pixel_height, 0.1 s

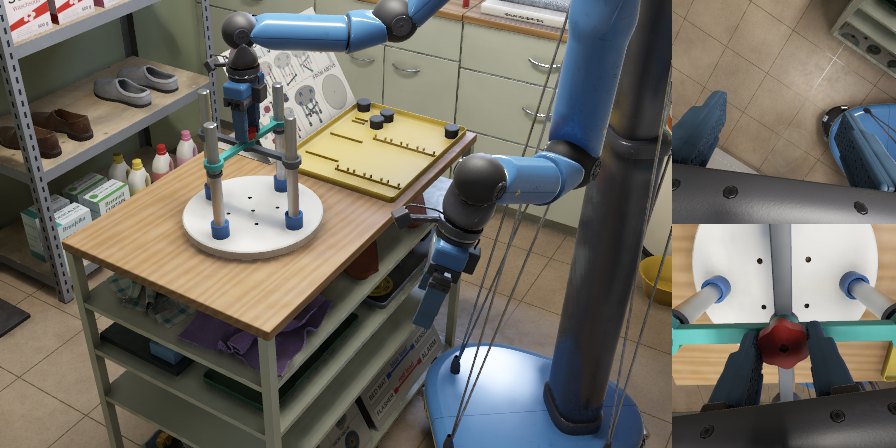R -194 815 1569, 0 100 -1, 40 1 91, 40. L 137 816 995, -30 95 -7, 17 12 98, 94. Base. Camera 1047, 0 56 83, 100 1 0

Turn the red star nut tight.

R246131231500517500490 L425300231 B500500500
